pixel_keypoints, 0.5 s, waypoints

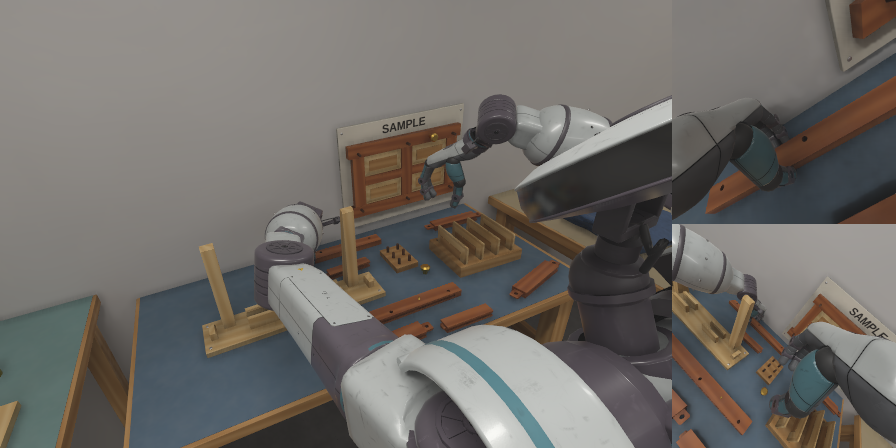R 285 -73 1032, 8 86 50, -63 -34 69, 57, tips 22 19 153, 34 97 155, 9 97 154. L -98 116 1387, 7 87 50, 37 44 -82, 39, tips 21 -27 153, 33 -86 154, 9 -87 154. Base. Camera 1610, -9 -86 -50

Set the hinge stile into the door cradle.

R607395499615463502594452497t500501500i500500500m500500500 L455438396463491402459484397t503470492i498515496m499514495 B500500500
